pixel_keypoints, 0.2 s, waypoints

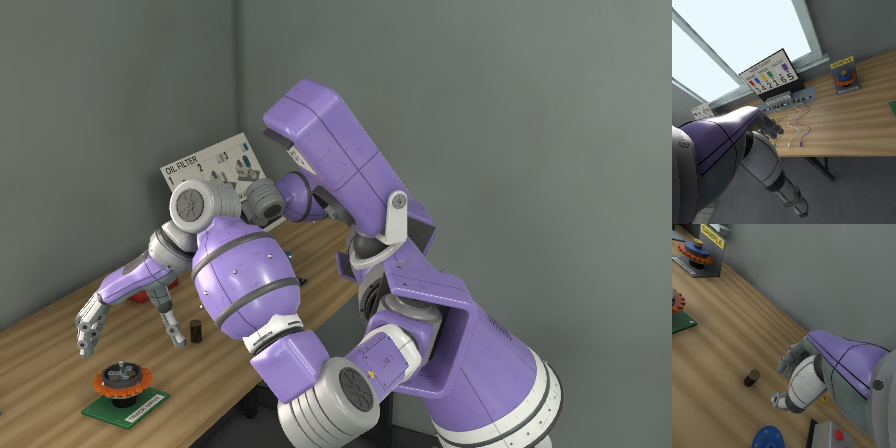R -262 120 1854, -4 93 35, -96 -14 26, 29, tips 15 25 124, 24 69 125, 6 69 124, -10 40 66. L -271 156 1122, -1 93 36, 100 -1 7, 96, tips 15 12 123, 21 -106 124, 4 -106 125, -13 -107 122. Base. Camera 933, 1 -93 -36

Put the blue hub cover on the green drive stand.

R413498537424572538401568536t500498500i500501500m500501500r500501500 L293550500343670500256673500 B500499500
